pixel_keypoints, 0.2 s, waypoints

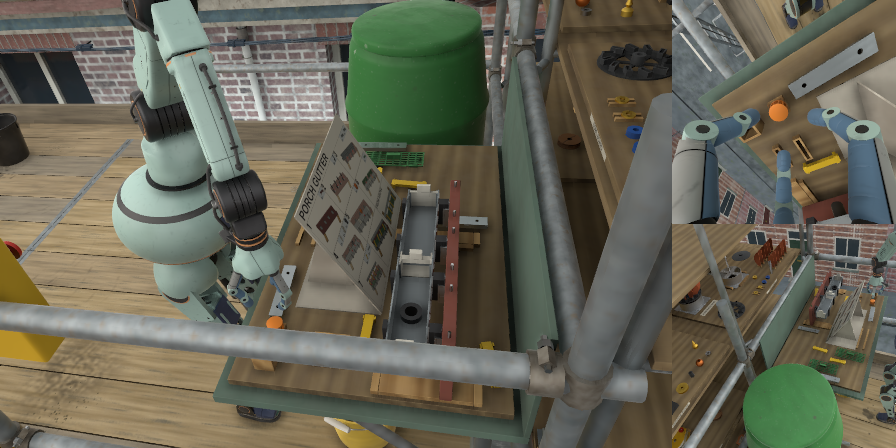R -135 140 1015, 10 75 66, 94 -29 18, 62, tips 0 -39 147, 34 19 146, -33 19 146. Base. Camera 879, -11 -75 -65

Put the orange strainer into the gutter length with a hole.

R424559524417629523453612521i499500500m500500500 B500500500
